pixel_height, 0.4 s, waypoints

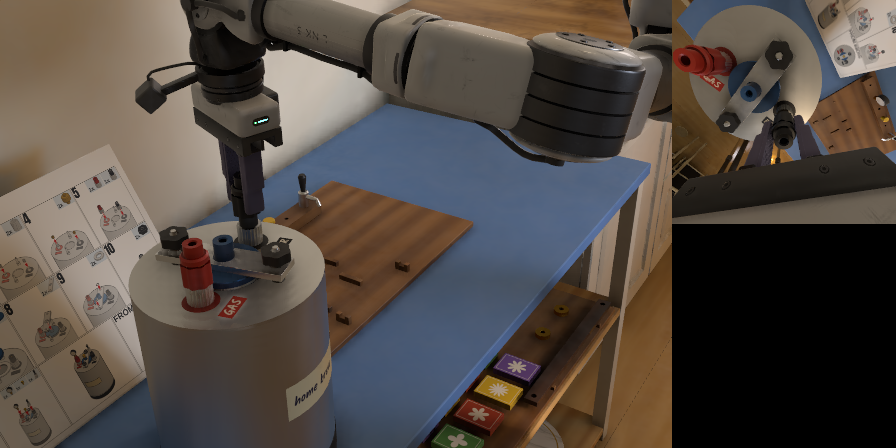R -121 455 845, 1 100 -1, -56 1 83, 29. Base. Camera 776, -2 51 86, 100 5 0

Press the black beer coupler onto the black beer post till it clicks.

R245203309500500500471 B500500500
